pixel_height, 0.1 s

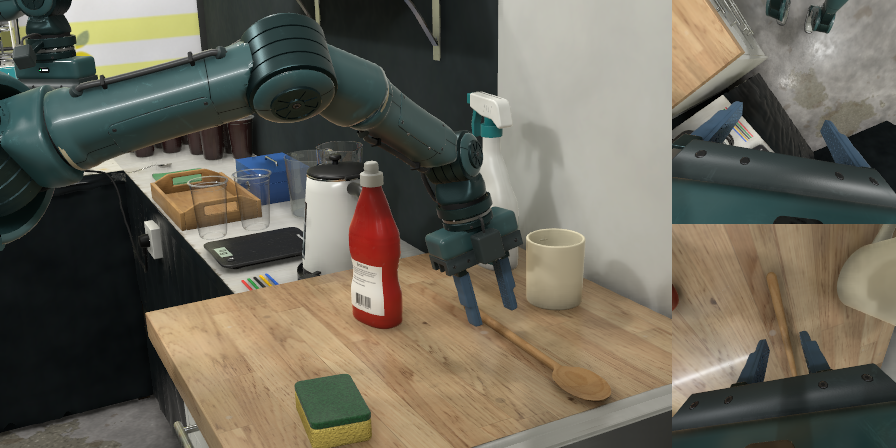R 180 445 991, 24 97 -3, 90 -21 38, 44. L -416 237 1213, 0 100 0, -93 0 36, 110. Camera 480, -2 31 95, 100 5 0

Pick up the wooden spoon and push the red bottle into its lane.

R491307035 L065139243
